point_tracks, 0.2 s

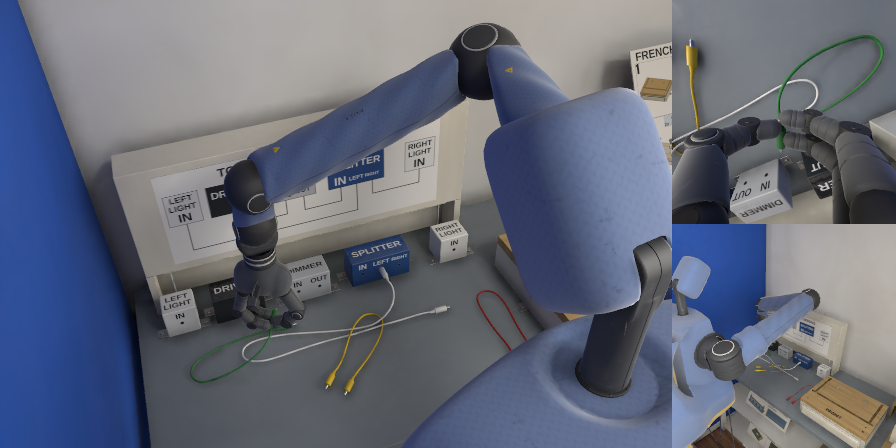R -134 200 1300, 3 75 66, -98 -11 17, 0, tips 0 -15 159, 15 4 159, -15 10 161. Base. Camera 1030, -6 -78 -63
0: (262.6, 280.6, 1.221)
1: (273.6, 322.6, 1.298)
2: (264.1, 321.3, 1.302)
3: (0.000, -0.015, 0.159)
4: (0.015, 0.004, 0.159)
5: (-0.015, 0.010, 0.161)
base: (0.000, 0.000, 0.000)

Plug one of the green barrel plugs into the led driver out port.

0: (254.2, 279.9, 1.228)
1: (266.6, 321.6, 1.305)
2: (256.7, 322.5, 1.304)
3: (0.000, -0.004, 0.152)
4: (0.015, -0.002, 0.156)
5: (-0.015, 0.001, 0.156)
